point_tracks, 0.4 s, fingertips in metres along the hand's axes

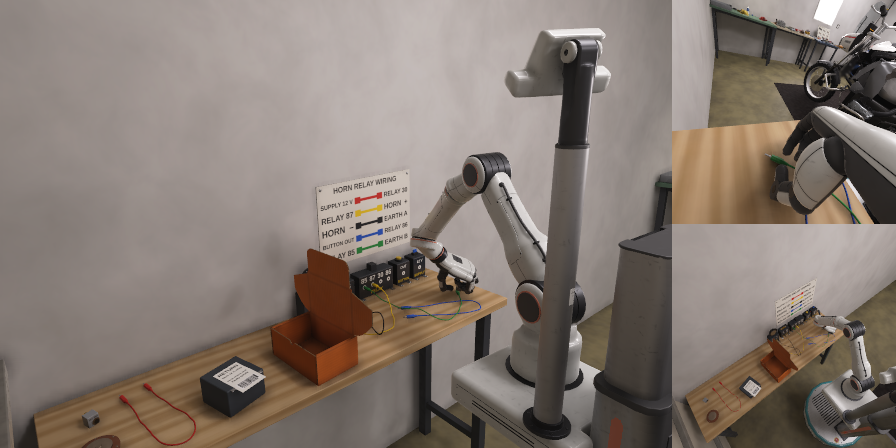R 445 249 1710, 6 84 54, 100 -4 -5, 9, tips 24 45 154, 25 89 157, 9 62 105, -14 57 94, -30 55 84. Base. Camera 761, -5 -96 -28
0: (458.2, 264.7, 1.645)
1: (451.6, 290.5, 1.711)
2: (459.5, 290.2, 1.709)
3 thumb: (0.024, 0.045, 0.154)
4 index: (0.025, 0.089, 0.157)
5 middle: (0.009, 0.062, 0.105)
6 ring: (-0.014, 0.057, 0.094)
7 little: (-0.030, 0.055, 0.084)
base: (0.000, 0.000, 0.000)

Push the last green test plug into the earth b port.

0: (458.9, 267.5, 1.654)
1: (452.3, 292.8, 1.721)
2: (460.2, 292.6, 1.719)
4 index: (0.025, 0.088, 0.157)
5 middle: (0.009, 0.062, 0.106)
6 ring: (-0.014, 0.058, 0.093)
